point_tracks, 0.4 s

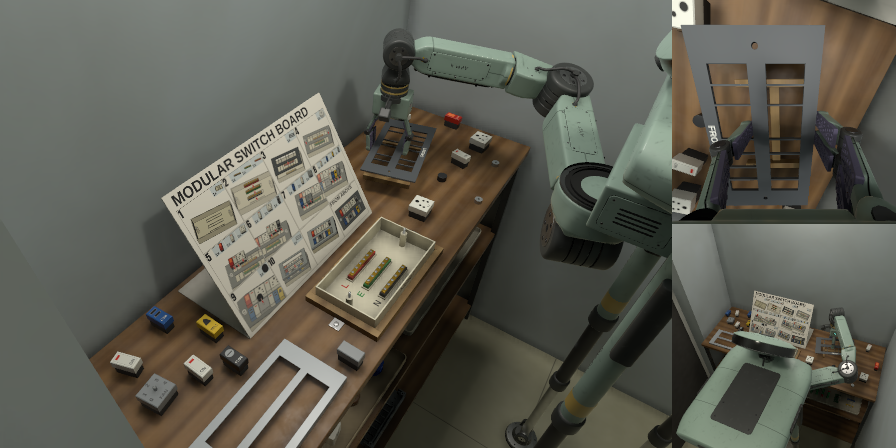R 130 -197 1211, -2 72 69, -94 -25 24, 76. Base. Camera 1566, 1 -73 -69
0: (391.9, 100.9, 1.128)
1: (405.8, 148.2, 1.199)
2: (368.8, 140.0, 1.222)
base: (0.000, 0.000, 0.000)

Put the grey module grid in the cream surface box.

0: (412.4, 116.8, 1.061)
1: (423.6, 166.0, 1.131)
2: (389.3, 157.1, 1.155)
